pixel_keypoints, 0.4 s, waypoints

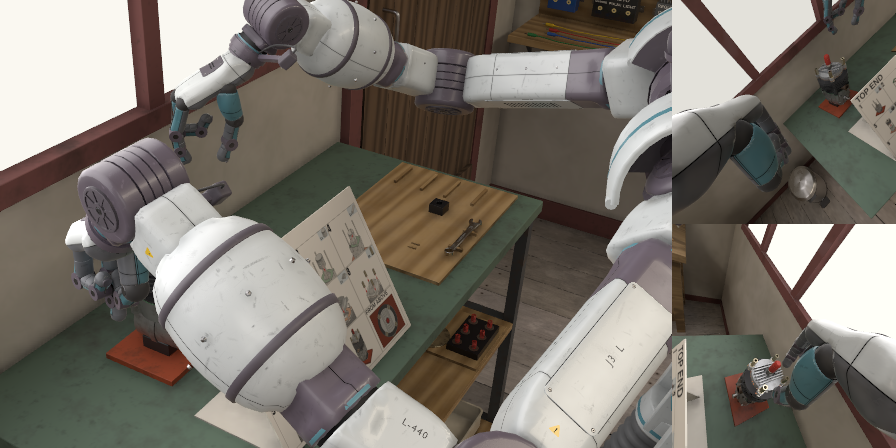R -216 -118 1443, -7 86 50, -96 7 -27, 23, tips 21 28 153, 22 89 154, 9 54 92. L -265 104 1055, -3 86 51, 67 40 -63, 0, tips 29 -55 100, 26 -61 154, 8 -55 93. Base. Camera 1038, 3 -86 -51

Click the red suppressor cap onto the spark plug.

R409278505422379505393382504t500500500i499501500m500500500 L270501500285634500276622500t501500500i500501500m500500501 B500500500
